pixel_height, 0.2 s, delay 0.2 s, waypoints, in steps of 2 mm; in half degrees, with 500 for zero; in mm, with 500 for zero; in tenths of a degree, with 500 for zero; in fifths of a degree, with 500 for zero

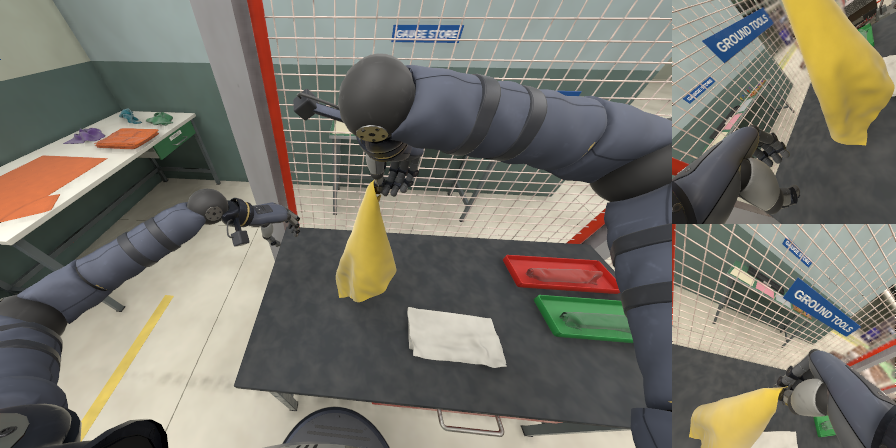R 85 254 353, 4 100 8, 49 -9 87, 0, tips 14 49 123, 23 55 127, 3 45 124, -12 47 122, -28 49 109. L -141 472 419, 14 98 11, -79 18 -58, 40, tips 15 -19 125, 21 -74 126, 4 -74 125, -13 -75 121, -27 -77 109. Base. Head 5 45. Camera 1578, 0 71 71, 100 0 0

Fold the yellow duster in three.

R378186662501500500500t506529483i496477489m502493496r500501500l500501500 L283237553500500500499t500500500i500500500m500501499r500501500l499500500 B500500500
